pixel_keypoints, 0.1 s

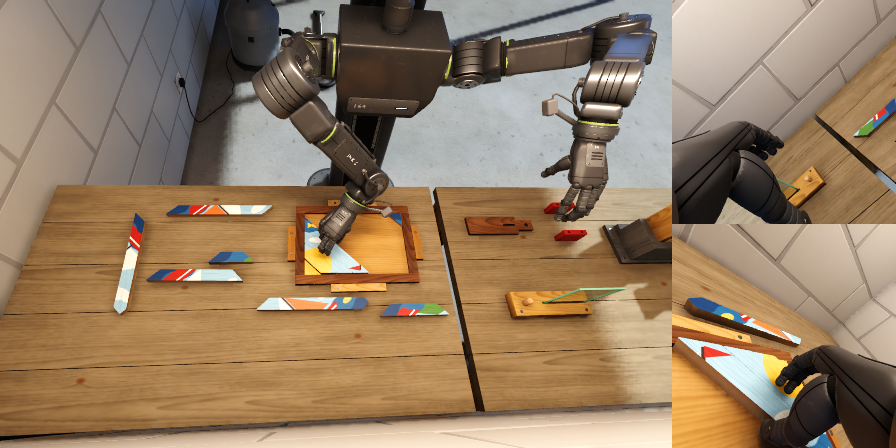R -9 56 878, -21 60 78, -64 52 -57, 37, tips 13 14 105, 20 64 105, 5 64 105, -8 34 55, -18 33 50. L 419 -57 653, -7 48 88, -1 -88 48, 81, tips 13 10 103, 18 -89 104, 3 -90 105, -11 -90 102, -24 -88 86. Base. Camera 826, 7 -48 -87

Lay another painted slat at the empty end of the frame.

R507483489505516493489536487t500500500i500500500m500499500r500500500l500500500 L761393500707423500723488500 B500500500
